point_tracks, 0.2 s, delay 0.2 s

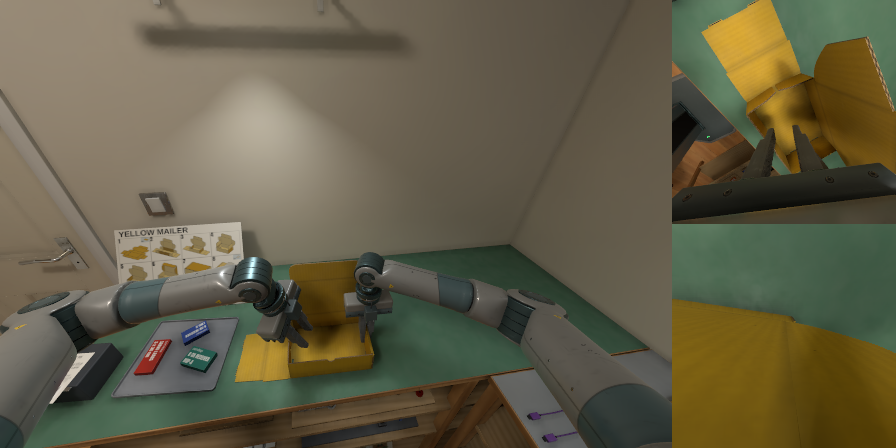R 91 346 688, 2 89 46, 99 -6 9, 8. L -83 298 601, 32 73 61, 18 -68 71, 32. Base. Camera 685, 0 -86 -52
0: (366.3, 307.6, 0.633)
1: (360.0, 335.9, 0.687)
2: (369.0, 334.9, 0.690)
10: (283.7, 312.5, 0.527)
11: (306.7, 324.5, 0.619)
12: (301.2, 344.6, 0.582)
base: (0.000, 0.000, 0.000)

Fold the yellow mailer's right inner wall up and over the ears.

0: (365.8, 309.0, 0.637)
1: (361.8, 337.1, 0.691)
2: (368.3, 336.3, 0.693)
10: (324.8, 327.9, 0.513)
11: (352.5, 331.4, 0.598)
12: (347.6, 340.7, 0.592)
